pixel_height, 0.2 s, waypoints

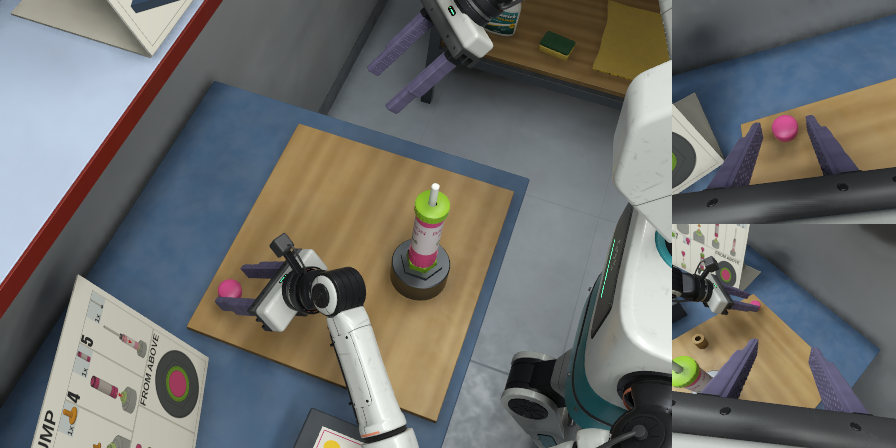R 90 916 857, -67 71 -22, -32 0 95, 71. L -147 1169 643, -63 67 39, 52 0 85, 61. Base. Camera 1239, 1 84 55, 100 -1 0

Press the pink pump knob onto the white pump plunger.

R386085323 L231287055501499500500 B500500500
